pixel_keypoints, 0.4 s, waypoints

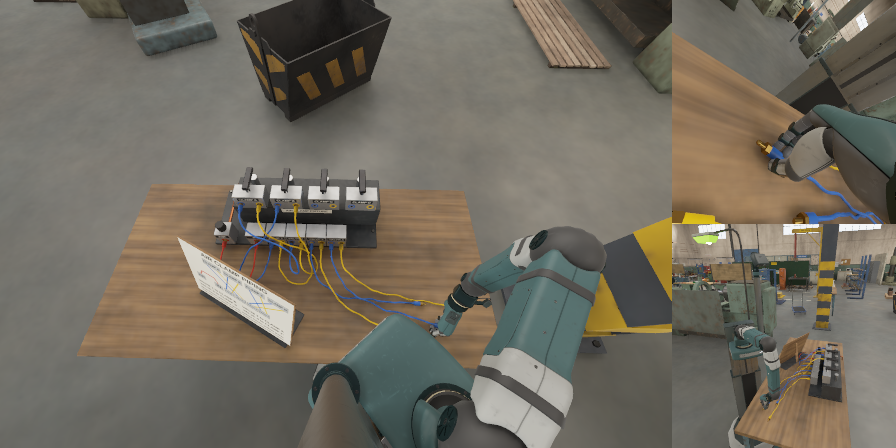R 365 367 908, -10 43 90, -48 77 -42, 13, tips 15 31 125, 22 60 127, 4 59 126. Base. Head 51 63. Camera 1812, 0 -45 -89

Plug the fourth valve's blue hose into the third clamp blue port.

R616646505600645501599653508t501518494i499485495m500493497 B500500500
